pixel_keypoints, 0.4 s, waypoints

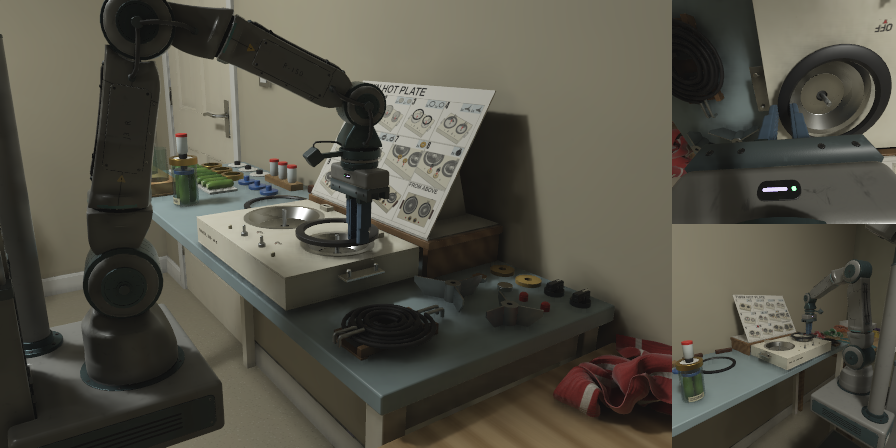R 39 18 994, 0 96 29, -54 -24 80, 16. Base. Camera 412, 0 -96 -29

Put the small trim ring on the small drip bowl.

R522428507524530513517525500 B500500500
